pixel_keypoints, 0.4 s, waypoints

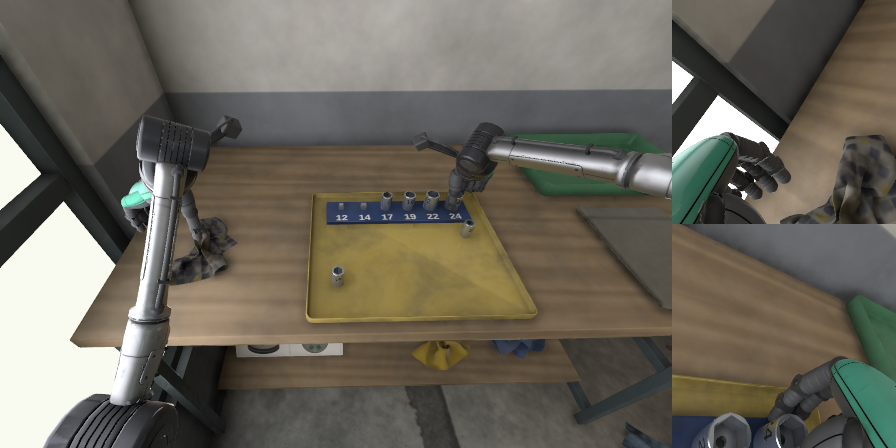R 272 -56 707, -1 71 71, 48 -62 62, 24, tips 14 26 124, 24 65 126, 5 66 125, -10 42 56, -22 42 51. L -270 3 532, -1 72 70, 87 35 -35, 60, tips 15 -9 124, 21 -84 126, 4 -85 125, -12 -85 122, -28 -87 109. Base. Head -1 39. Camera 489, 0 -71 -70

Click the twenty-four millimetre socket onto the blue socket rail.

R632394498614467504617456492t501507499i500496499m500497499r500500500l501499501 L318414505363512503331489503t500500500i500500500m499501500r500500500l500500500 B500500500 E500499
